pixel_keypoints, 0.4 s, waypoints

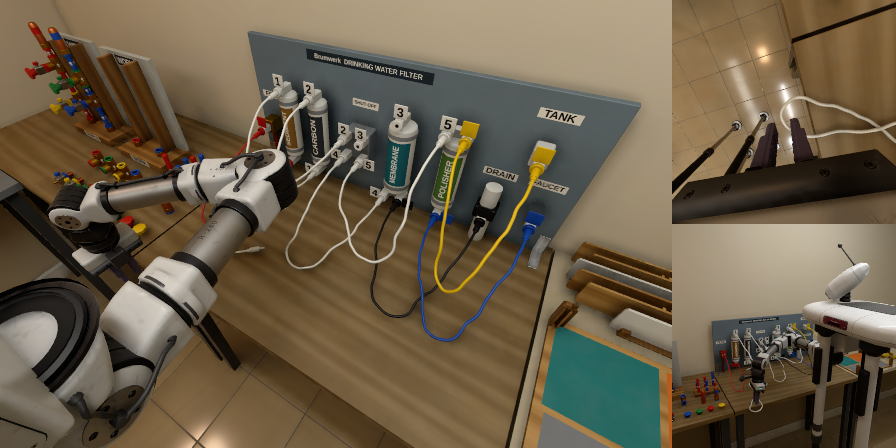R -483 114 771, -4 64 77, 59 -60 53, 19. Base. Camera 684, -4 -69 -72

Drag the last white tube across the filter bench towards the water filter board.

R283554555299605547312587548 B500500500
